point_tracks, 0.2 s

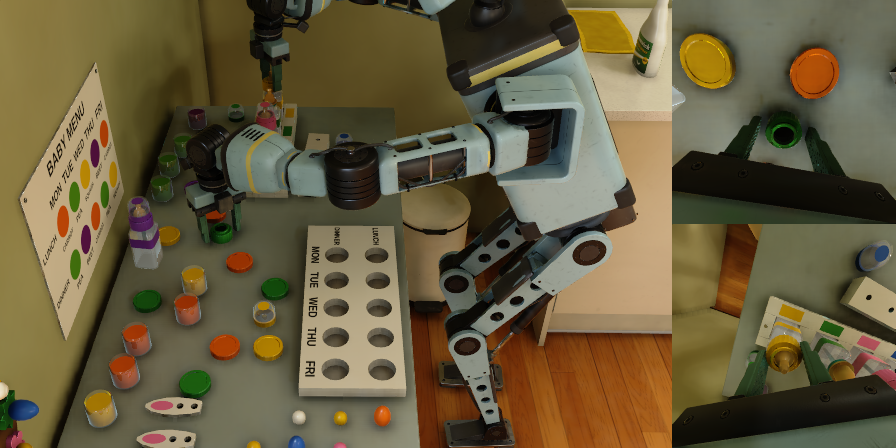R -158 -350 1892, 0 77 64, 54 54 -65, 44. L -242 13 1622, 1 78 63, 84 -35 42, 61. Base. Camera 1050, 0 -78 -63
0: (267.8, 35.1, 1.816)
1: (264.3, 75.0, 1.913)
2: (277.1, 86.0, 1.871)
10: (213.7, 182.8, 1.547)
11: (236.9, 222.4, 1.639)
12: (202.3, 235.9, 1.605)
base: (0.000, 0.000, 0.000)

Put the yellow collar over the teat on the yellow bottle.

0: (267.7, 35.9, 1.817)
1: (265.3, 76.6, 1.911)
2: (276.0, 85.8, 1.876)
10: (213.4, 182.6, 1.547)
11: (231.6, 224.2, 1.634)
12: (207.3, 233.7, 1.610)
